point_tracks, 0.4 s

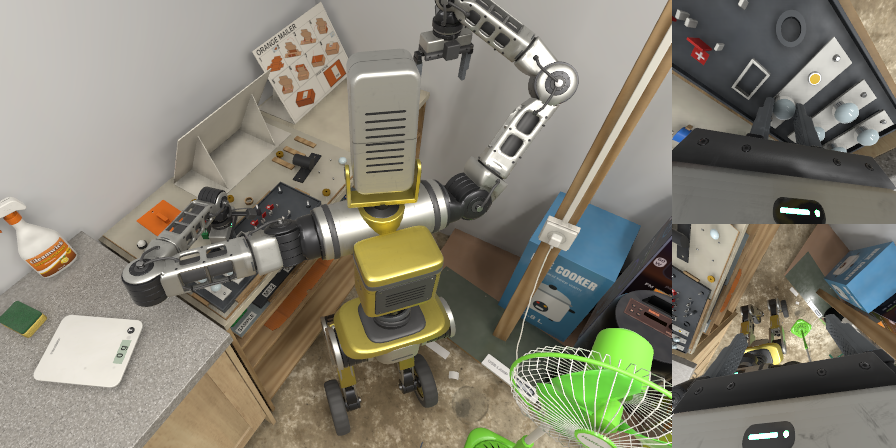R 259 -362 1098, 5 62 78, 96 -25 13, 110. L -306 67 1294, 6 62 79, -7 79 -61, 29. Base. Camera 1088, -6 -62 -78
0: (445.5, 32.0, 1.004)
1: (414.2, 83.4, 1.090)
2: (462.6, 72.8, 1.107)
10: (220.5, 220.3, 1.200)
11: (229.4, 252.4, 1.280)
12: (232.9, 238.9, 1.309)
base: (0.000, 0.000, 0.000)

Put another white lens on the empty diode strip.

0: (445.0, 31.9, 1.005)
1: (413.9, 83.3, 1.090)
2: (462.3, 72.7, 1.107)
10: (220.6, 220.3, 1.200)
11: (228.9, 254.3, 1.276)
12: (233.4, 237.2, 1.313)
